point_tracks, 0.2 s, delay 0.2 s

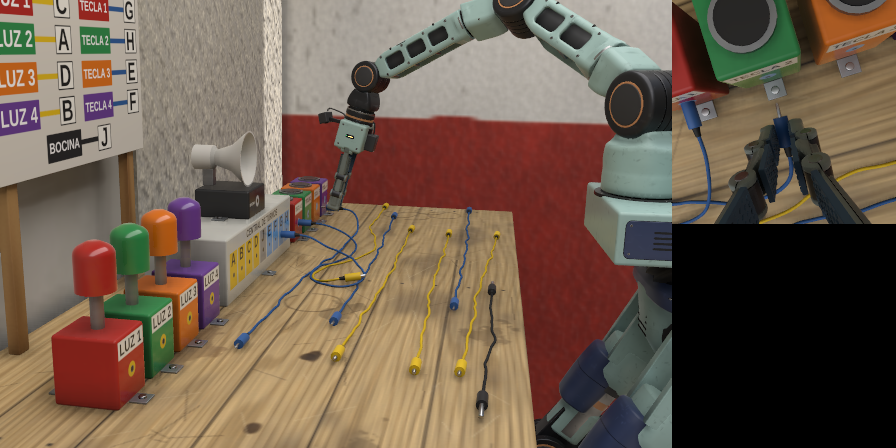R 1 -54 1758, -26 93 26, 23 -20 95, 12. Base. Camera 1205, 1 -98 -22
0: (349.7, 147.6, 1.727)
1: (333.5, 200.1, 1.742)
2: (336.9, 197.7, 1.773)
base: (0.000, 0.000, 0.000)

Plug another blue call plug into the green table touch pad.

0: (340.3, 155.2, 1.736)
1: (324.6, 206.9, 1.756)
2: (326.4, 205.3, 1.776)
